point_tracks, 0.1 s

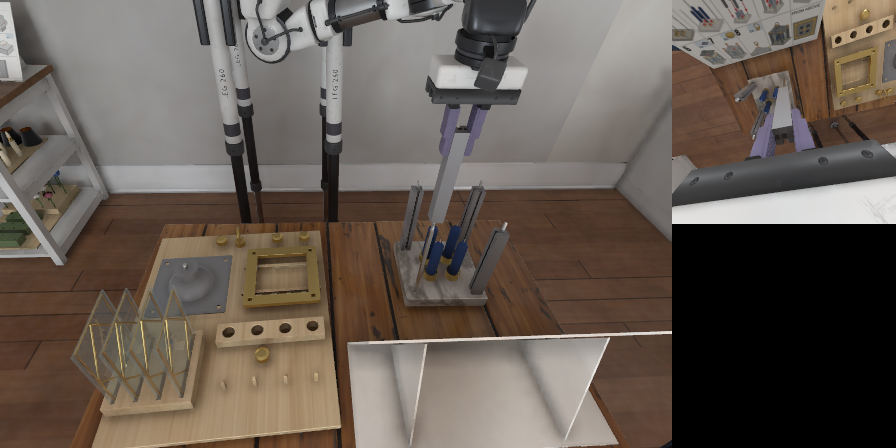R 176 -115 545, -3 74 67, -100 0 -5, 22. Base. Camera 646, 3 -74 -67
0: (478.5, 60.1, 0.465)
1: (469.0, 144.8, 0.546)
2: (441.0, 144.6, 0.544)
base: (0.000, 0.000, 0.000)

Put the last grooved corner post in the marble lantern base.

0: (476.5, 68.3, 0.473)
1: (460.2, 150.9, 0.553)
2: (446.4, 150.7, 0.552)
